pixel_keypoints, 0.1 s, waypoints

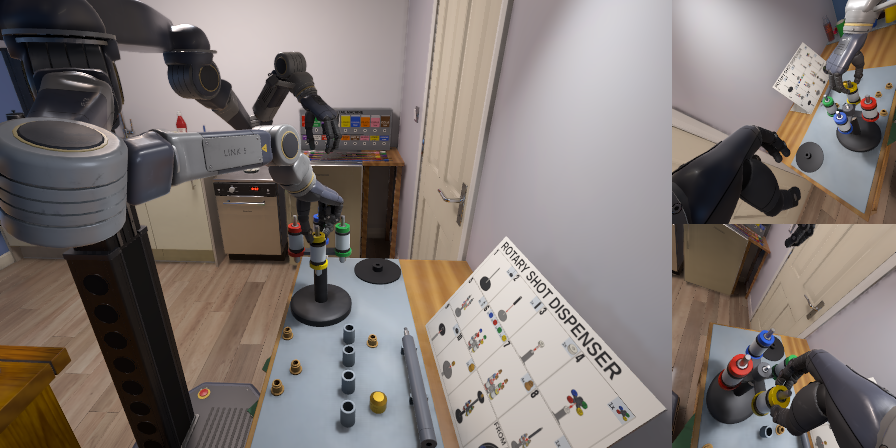R -41 20 722, 0 91 41, 64 -32 70, 24, tips 14 26 124, 24 64 125, 7 66 126, -10 43 56, -22 42 51. L -42 -215 933, 1 91 41, -80 -24 54, 44, tips 15 -17 124, 24 -76 125, 6 -76 125, -10 -40 66, -22 -39 59. Base. Camera 565, 0 -91 -42

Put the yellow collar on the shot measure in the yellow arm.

R479435502476519509485511495t501520494i498492497m499489496r500500500l500500500 L483315502476381501493385501t500500500i500500500m500500500r500500500l501500499 B500500500
